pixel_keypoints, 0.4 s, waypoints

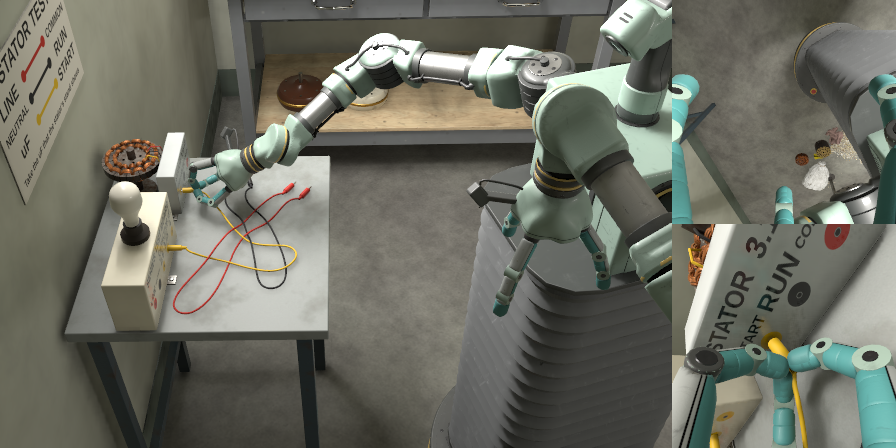R -316 -77 1709, -85 38 37, 53 62 58, 2, tips 0 -4 130, 11 6 133, -9 6 132. L 261 60 995, 2 73 69, -29 -66 70, 142, tips 0 82 147, 71 -41 147, -71 -41 147. Base. Camera 1160, -2 -73 -69

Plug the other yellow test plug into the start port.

R400415501356445502360452500t500499501i493496497m507495497 L712467500668508500727638500 B500500501
